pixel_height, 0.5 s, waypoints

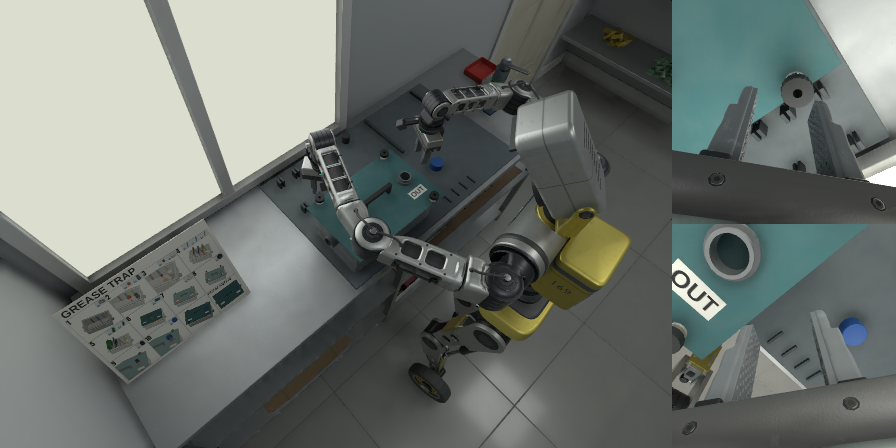R 281 980 841, 0 100 0, -25 0 97, 42. L -26 991 706, 0 100 -1, -99 0 15, 42. Base. Camera 1219, 1 86 51, 100 -1 0

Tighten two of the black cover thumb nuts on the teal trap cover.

R427160239500389500500 L318190226502493500500 B500500500
